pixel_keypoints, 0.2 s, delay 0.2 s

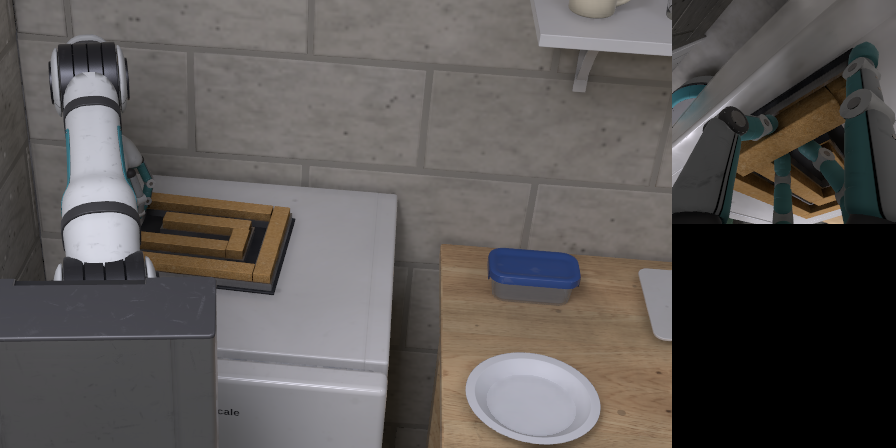R -378 -22 2032, 16 86 48, 98 -9 -18, 30, tips 0 -24 147, 95 -31 143, 15 17 146, -14 17 146, -89 -29 145. Base. Camera 2016, 5 -83 -55

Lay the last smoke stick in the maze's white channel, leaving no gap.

R278403499283488501301488503t500519489i505498496m502488495r497488496l499500500 B500500500
